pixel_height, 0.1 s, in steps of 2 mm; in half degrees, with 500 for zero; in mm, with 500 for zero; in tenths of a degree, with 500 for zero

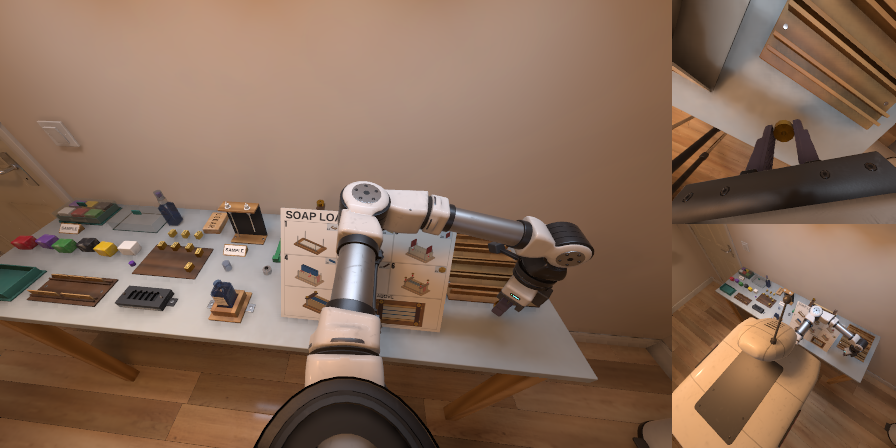R 404 539 283, -1 100 0, 76 1 64, 26. Base. Camera 1487, 0 68 73, 100 0 0

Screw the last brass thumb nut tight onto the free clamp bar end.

R492279495500484500474
